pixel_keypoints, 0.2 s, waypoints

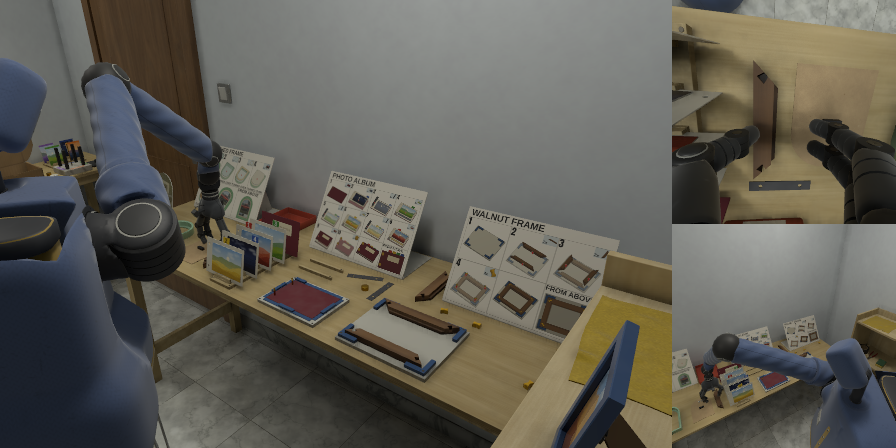R -450 64 1903, -2 89 45, -77 -30 56, 64, tips 0 -44 177, 15 42 178, -15 42 178. Base. Camera 874, -4 -91 -41

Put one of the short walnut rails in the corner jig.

R378485498389535496372522500t500499500i500500500m500500500 B500500500
